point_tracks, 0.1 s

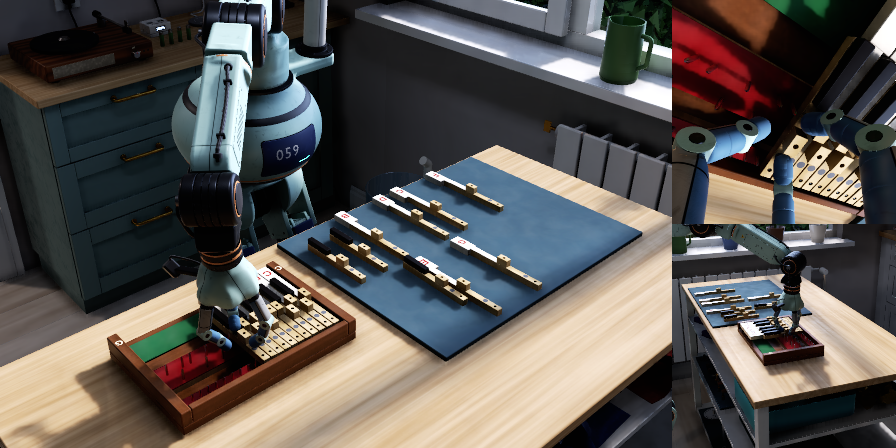R -151 170 1222, 7 81 59, 75 -43 50, 33, tips 0 -21 146, 23 11 145, -24 13 146. Base. Camera 837, -1 -85 -52
0: (224.7, 273.9, 1.152)
1: (222.1, 343.1, 1.209)
2: (250.6, 325.7, 1.235)
3: (0.000, -0.021, 0.146)
4: (0.023, 0.011, 0.145)
5: (-0.024, 0.013, 0.146)
base: (0.000, 0.000, 0.000)

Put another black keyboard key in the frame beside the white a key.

0: (224.4, 271.5, 1.150)
1: (221.2, 341.4, 1.206)
2: (250.9, 323.3, 1.234)
3: (0.000, -0.024, 0.146)
4: (0.025, 0.016, 0.147)
5: (-0.020, 0.012, 0.146)
